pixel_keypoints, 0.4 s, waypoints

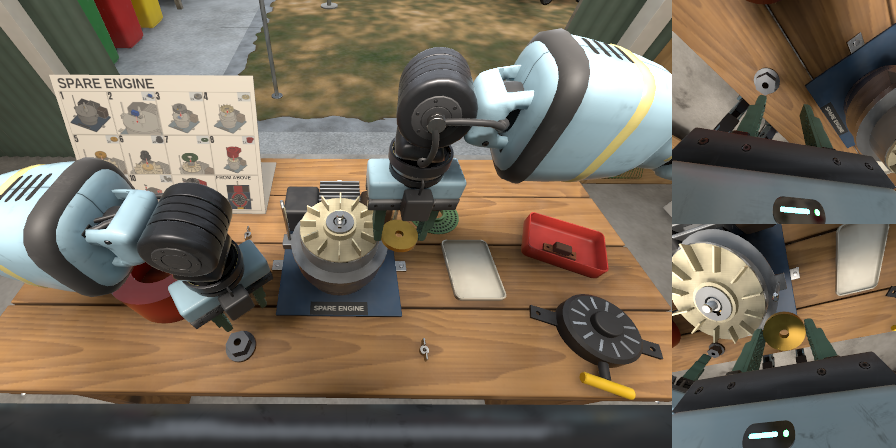R 96 11 439, 1 62 78, 100 0 -1, 55. L -143 134 448, 0 62 79, 78 -50 39, 48. Base. Head 0 52. Camera 545, 0 -62 -79

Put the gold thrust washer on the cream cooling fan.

R511366541490464533528464534 L371624566414645554378690551 B500500500
